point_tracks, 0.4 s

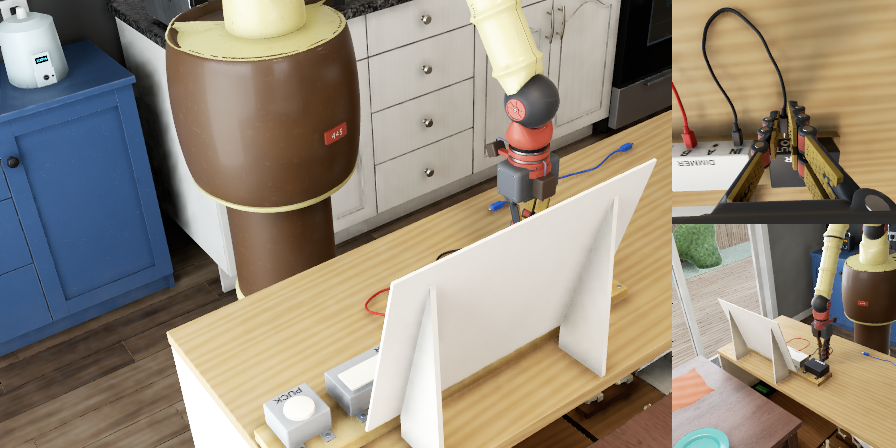R 317 48 1420, 8 84 54, 83 -35 42, 11. Base. Camera 881, -8 -84 -54
0: (526.3, 189.8, 1.356)
1: (516.7, 254.6, 1.414)
2: (530.2, 248.0, 1.427)
base: (0.000, 0.000, 0.000)

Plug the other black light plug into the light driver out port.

0: (528.5, 191.8, 1.353)
1: (521.2, 255.5, 1.413)
2: (530.0, 251.1, 1.421)
